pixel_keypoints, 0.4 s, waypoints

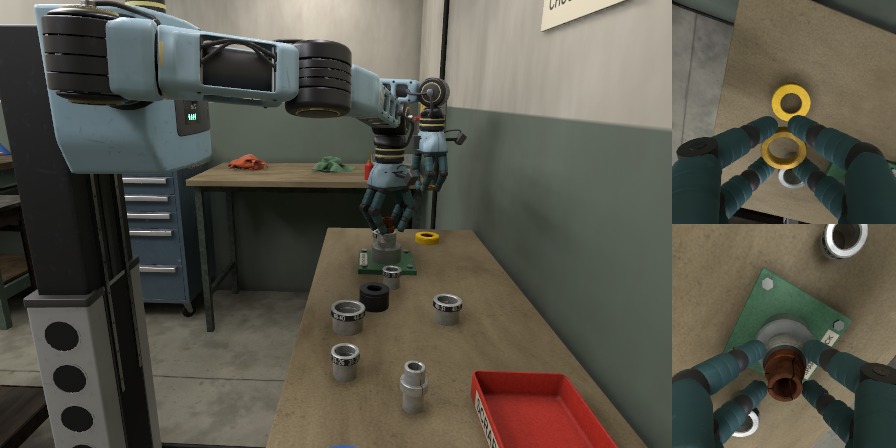R 110 2 943, 0 96 27, -90 12 -43, 27, tips 19 -22 131, 19 22 131, -19 22 131, -19 -22 131. L 228 -95 1095, 0 96 27, 25 27 -93, 7, tips 19 10 130, 19 -12 130, -19 -15 131, -19 15 131. Base. Camera 351, 0 -96 -27

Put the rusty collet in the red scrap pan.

R552417501560499502540503500t500499500i500500500m500500499r500500499 L594368501592443504589441498t499492497i501512495m501516493r501484493 B500500500
